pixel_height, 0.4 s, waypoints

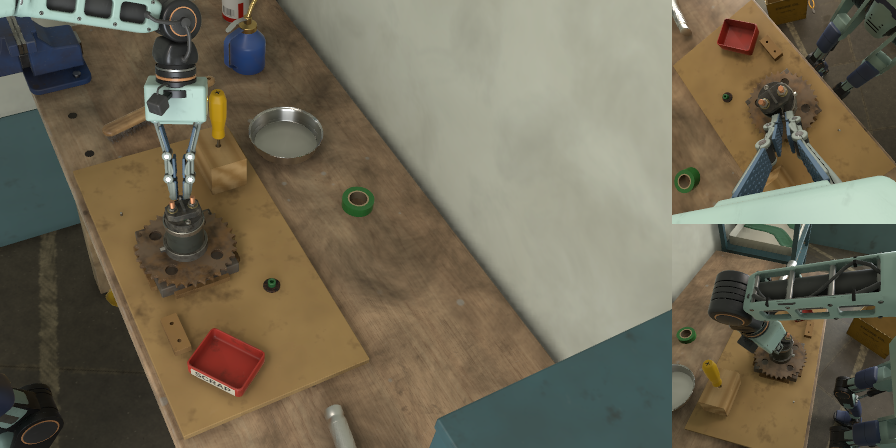R -181 982 906, 3 91 -41, -100 0 -7, 8. Camera 1125, 6 76 65, 100 -8 0

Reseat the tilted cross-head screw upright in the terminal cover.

R178185146513495501492
